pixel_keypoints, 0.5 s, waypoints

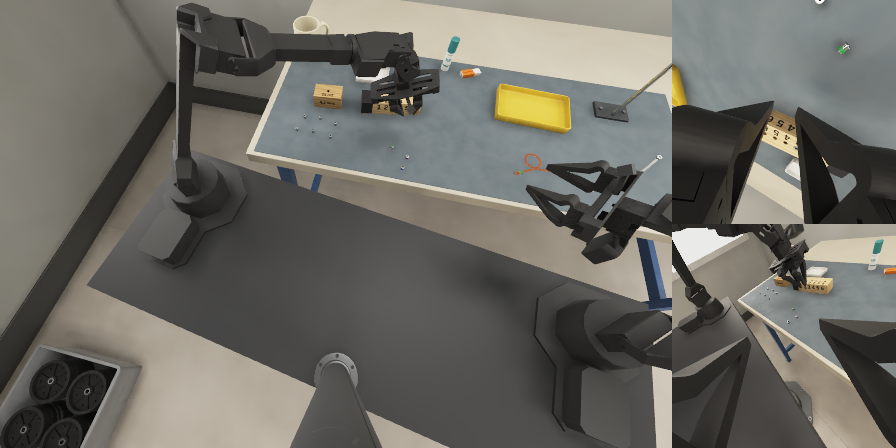R 358 -75 482, -63 -47 62, 75 -58 32, 66. L 184 -290 716, 33 17 93, -94 3 33, 22. Camera 630, 0 -40 -92

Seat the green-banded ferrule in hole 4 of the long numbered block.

R795479497692454498717414498 L564296497562332499573341504
